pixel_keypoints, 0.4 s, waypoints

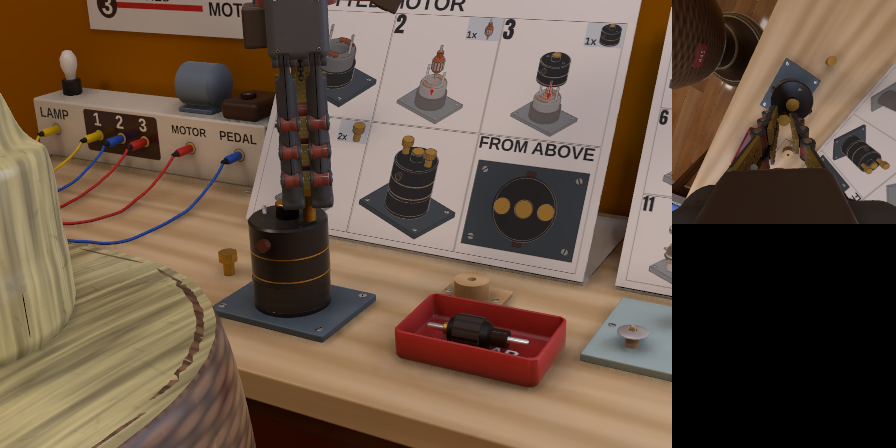R -27 -39 878, 5 93 36, -4 -35 93, 18. Camera 411, -5 -93 -36

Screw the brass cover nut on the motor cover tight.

R464242499455441510486430489
